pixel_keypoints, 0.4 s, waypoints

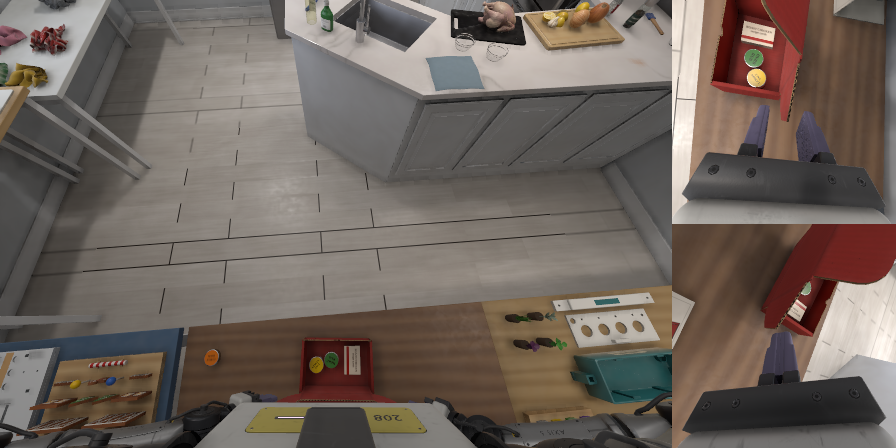R 201 491 588, -64 21 74, -54 -81 -24, 0. L -180 496 600, 64 30 71, -1 92 -38, 36. Base. Head 0 69. Camera 954, 0 -36 -93

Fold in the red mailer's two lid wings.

R614802521571795496567758530 L388796500 B500500500
